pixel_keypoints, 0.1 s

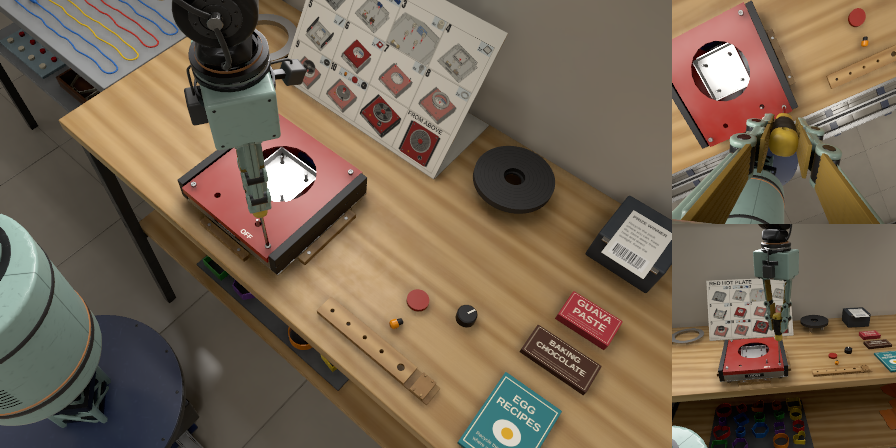R -119 -53 895, 0 54 84, 27 81 -53, 30. Base. Camera 947, 0 -55 -84

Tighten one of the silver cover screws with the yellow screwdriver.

R409362495415428493423458499 B500500500
